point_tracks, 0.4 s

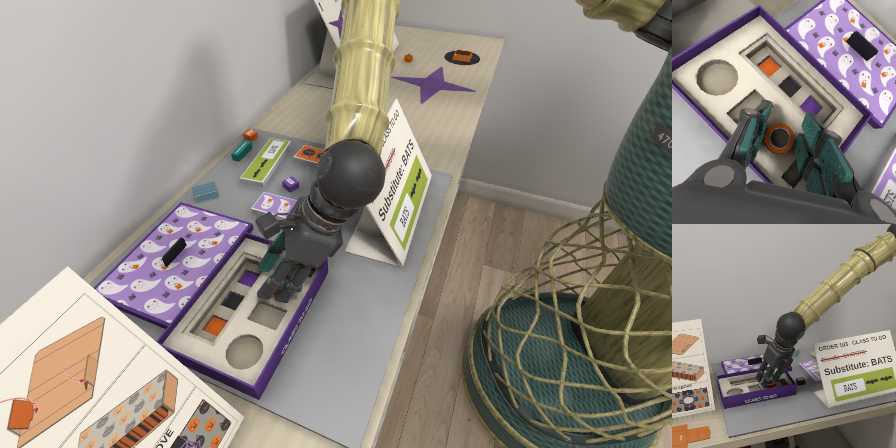R -97 87 615, -50 65 57, -12 -71 70, 42. Base. Camera 561, -2 -70 -71
0: (309.6, 229.6, 0.546)
1: (275.4, 292.9, 0.593)
2: (275.1, 262.0, 0.637)
base: (0.000, 0.000, 0.000)

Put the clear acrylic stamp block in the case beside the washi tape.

0: (308.9, 221.9, 0.537)
1: (274.3, 286.7, 0.584)
2: (274.0, 256.1, 0.627)
